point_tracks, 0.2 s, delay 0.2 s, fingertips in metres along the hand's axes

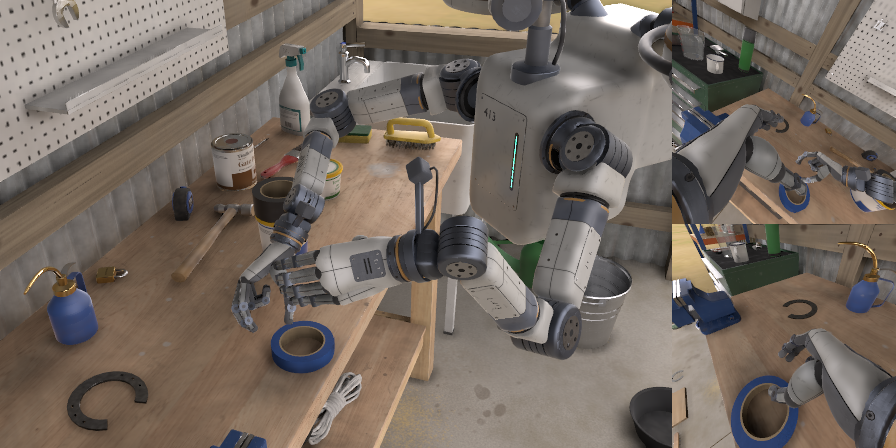R -115 169 1184, 21 97 -12, -96 18 -23, 48, tips 15 15 124, 24 78 125, 7 79 125, -10 40 66, -21 39 59. L -21 49 940, -37 6 93, 90 -22 38, 96, tips 15 12 123, 21 -106 124, 4 -106 125, -13 -107 122, -28 -104 102. Camera 817, -4 -86 -51
0: (255.6, 252.7, 1.199)
1: (287.9, 315.7, 1.192)
2: (249.9, 323.9, 1.177)
3 thumb: (0.015, 0.015, 0.124)
4 index: (0.024, 0.078, 0.125)
5 middle: (0.007, 0.079, 0.125)
6 ring: (-0.010, 0.040, 0.066)
7 little: (-0.021, 0.039, 0.059)
10: (354.8, 257.1, 0.828)
11: (357.1, 248.3, 0.961)
12: (281.1, 268.7, 0.918)
13 thumb: (0.015, 0.012, 0.123)
14 index: (0.021, -0.106, 0.124)
15 middle: (0.004, -0.106, 0.125)
16 ring: (-0.013, -0.107, 0.122)
17 little: (-0.028, -0.104, 0.102)

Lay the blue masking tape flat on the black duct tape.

0: (260.3, 274.2, 1.203)
1: (289.4, 337.9, 1.195)
2: (257.8, 344.9, 1.182)
3 thumb: (0.015, 0.021, 0.124)
4 index: (0.024, 0.070, 0.125)
5 middle: (0.007, 0.072, 0.125)
10: (354.8, 257.3, 0.828)
11: (357.1, 248.5, 0.961)
12: (281.1, 268.9, 0.917)
